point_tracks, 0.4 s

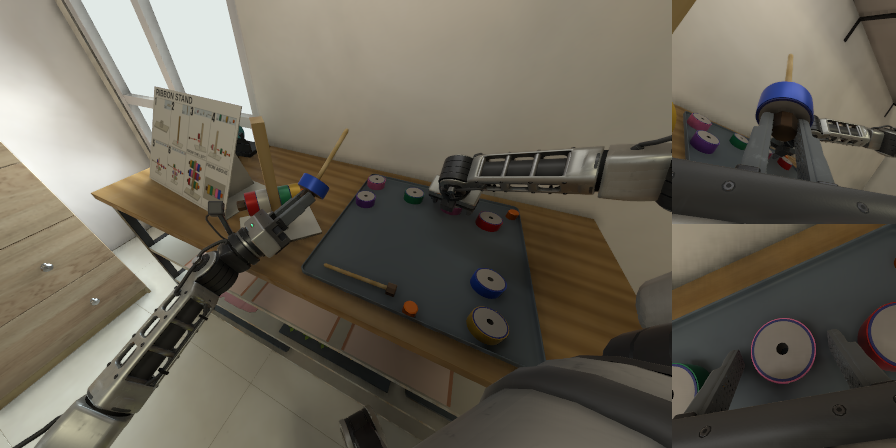R 336 -56 649, 41 24 88, 78 41 -47, 84. L -61 -50 437, 73 -65 21, 46 24 -85, 22. Base. Head -23 42. Camera 415, 0 -74 -67
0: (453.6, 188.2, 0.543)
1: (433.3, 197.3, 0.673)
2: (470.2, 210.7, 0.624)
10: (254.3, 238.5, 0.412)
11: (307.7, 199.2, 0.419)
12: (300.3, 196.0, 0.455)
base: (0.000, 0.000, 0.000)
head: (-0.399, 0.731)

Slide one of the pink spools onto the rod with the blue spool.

0: (453.6, 188.3, 0.543)
1: (439.6, 199.7, 0.664)
2: (463.0, 208.1, 0.633)
10: (254.3, 238.6, 0.412)
11: (305.6, 198.3, 0.428)
12: (302.1, 196.8, 0.446)
